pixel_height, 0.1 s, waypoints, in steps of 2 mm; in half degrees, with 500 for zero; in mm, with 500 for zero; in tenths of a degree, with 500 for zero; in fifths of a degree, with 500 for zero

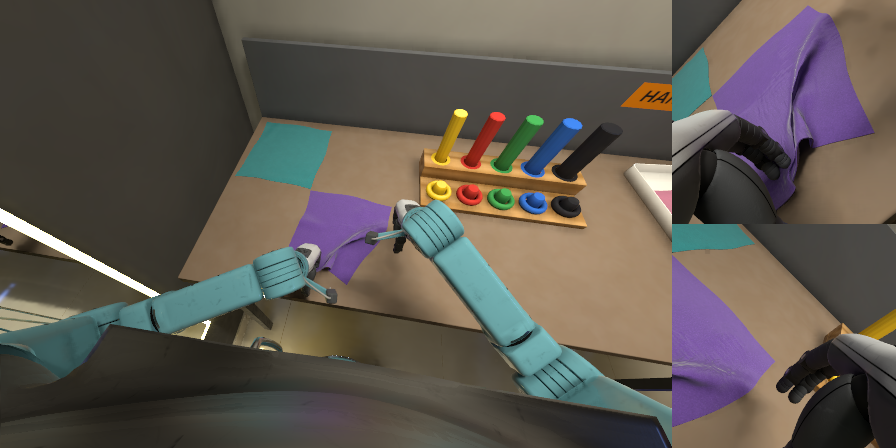R 145 525 308, 0 100 0, 17 0 99, 62, tips 15 8 124, 21 85 126, 4 85 125. L -61 591 227, -2 99 -14, -17 -14 -98, 61, tips 15 -9 124, 21 -86 125, 4 -84 126. Base. Head 9 57. Camera 1412, 0 84 54, 100 0 0

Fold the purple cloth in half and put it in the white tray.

R397233444502500499499t500500500i500500500m500500500 L310276410501500500499t500500500i500501500m500499500 B500500500 E499500
